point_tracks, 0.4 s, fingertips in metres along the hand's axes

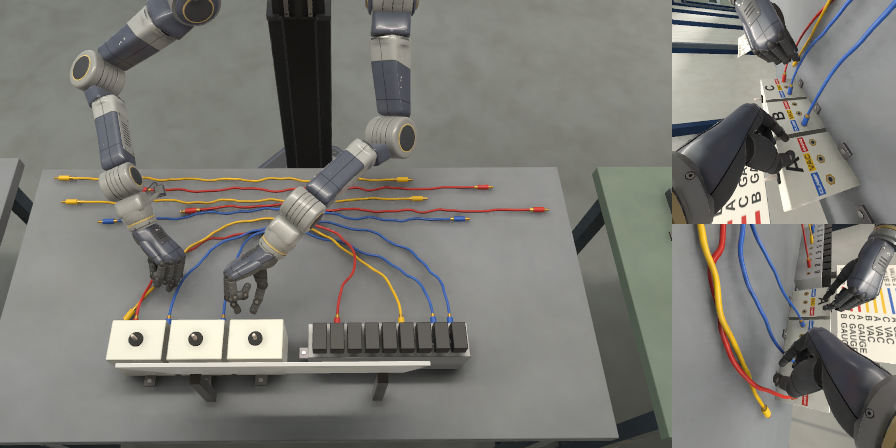R -374 131 1241, -22 90 38, 93 31 -21, 5, tips 15 33 124, 15 61 125, 7 44 74, -10 40 66, -21 39 59. L -182 167 1146, -3 97 25, 100 2 4, 7, tips 15 -31 124, 15 -63 126, 6 -44 74, -9 -40 66, -21 -39 59. Base. Camera 1202, 0 -47 -88
0: (168.4, 234.0, 1.195)
1: (157.8, 281.3, 1.243)
2: (167.6, 285.1, 1.238)
3 thumb: (0.015, 0.033, 0.124)
4 index: (0.015, 0.061, 0.125)
5 middle: (0.007, 0.044, 0.074)
6 ring: (-0.010, 0.040, 0.066)
7 little: (-0.021, 0.039, 0.059)
10: (243.6, 249.1, 1.116)
11: (251.2, 306.4, 1.146)
12: (237.7, 306.2, 1.145)
13 thumb: (0.015, -0.031, 0.124)
14 index: (0.015, -0.063, 0.126)
15 middle: (0.006, -0.044, 0.074)
16 ring: (-0.009, -0.040, 0.066)
17 little: (-0.021, -0.039, 0.059)
base: (0.000, 0.000, 0.000)

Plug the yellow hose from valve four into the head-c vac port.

0: (157.2, 239.1, 1.218)
1: (147.0, 285.2, 1.267)
2: (156.6, 289.0, 1.262)
4 index: (0.015, 0.061, 0.126)
6 ring: (-0.010, 0.040, 0.065)
7 little: (-0.021, 0.039, 0.060)
10: (243.5, 249.4, 1.116)
11: (251.1, 306.6, 1.146)
12: (237.6, 306.5, 1.145)
15 middle: (0.006, -0.043, 0.073)
16 ring: (-0.009, -0.041, 0.066)
